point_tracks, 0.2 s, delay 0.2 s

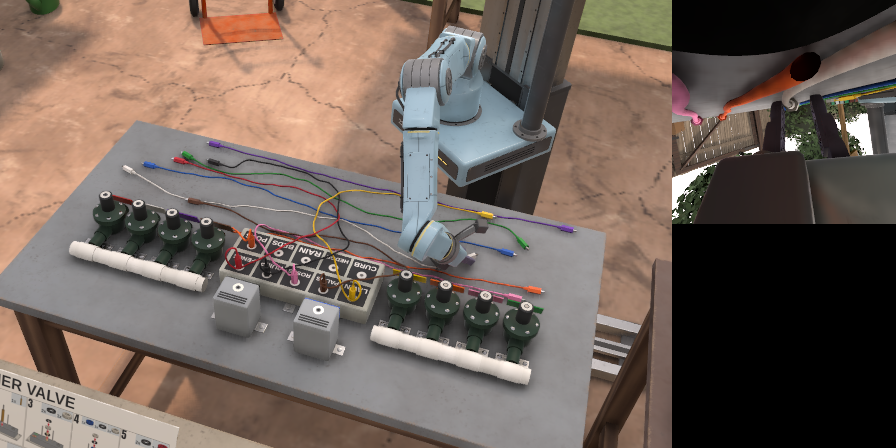R 297 79 1738, 64 27 72, -44 -63 63, 27. Base. Camera 1268, 3 -72 -69
0: (438.2, 244.6, 1.652)
1: (472.9, 265.1, 1.723)
2: (461.4, 251.4, 1.753)
base: (0.000, 0.000, 0.000)

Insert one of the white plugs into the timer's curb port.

0: (438.0, 245.6, 1.654)
1: (471.6, 264.7, 1.728)
2: (462.3, 253.6, 1.752)
